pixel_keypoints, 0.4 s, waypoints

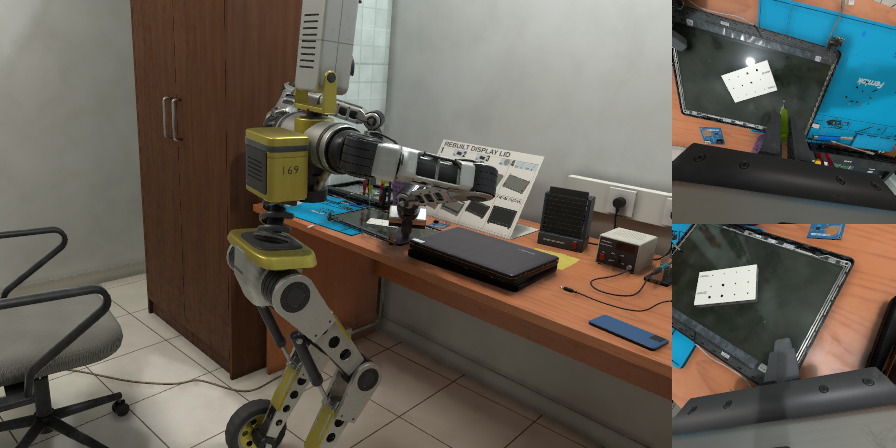R 222 34 1813, 4 56 82, 99 10 -11, 0. L 121 -149 1964, -3 95 32, -68 -25 69, 10. Base. Camera 1320, 4 -96 -29

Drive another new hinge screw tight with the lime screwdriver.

R571483500565515500571516500 L529380519526430514531430525 B500500500
